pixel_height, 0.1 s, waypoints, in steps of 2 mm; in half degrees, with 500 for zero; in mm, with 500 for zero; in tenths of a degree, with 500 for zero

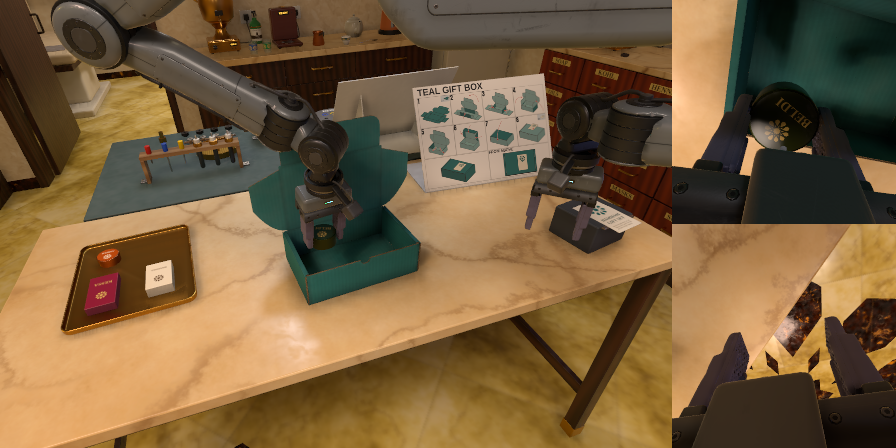R 387 444 614, 0 100 0, 87 0 -49, 70. L -46 473 651, -7 99 16, 91 0 42, 54. Base. Camera 1402, -2 57 82, 100 4 0

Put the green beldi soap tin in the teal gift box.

R552225479500500500500 L349233460500496501492 B500500500
